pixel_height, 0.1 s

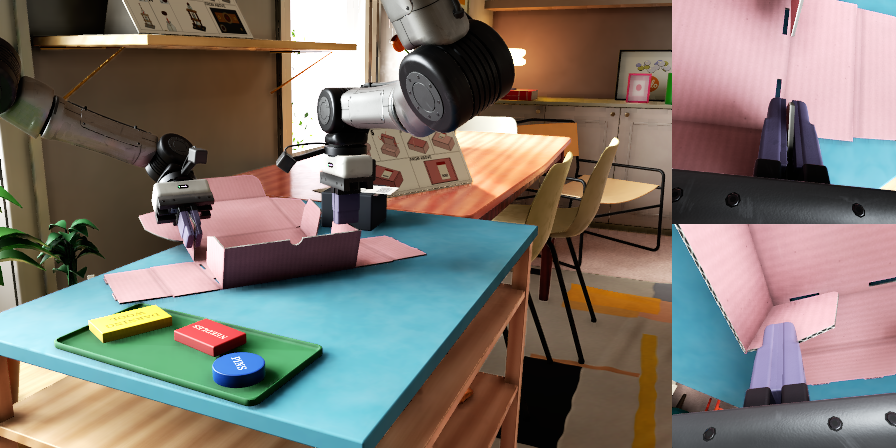R 17 254 1059, 1 100 -3, -42 3 91, 0. L -243 293 1076, 35 65 -68, -89 0 -45, 3. Base. Camera 341, 0 25 97, 100 0 0

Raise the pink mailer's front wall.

R343219079500500500500 L193237047518504509497 B500500500
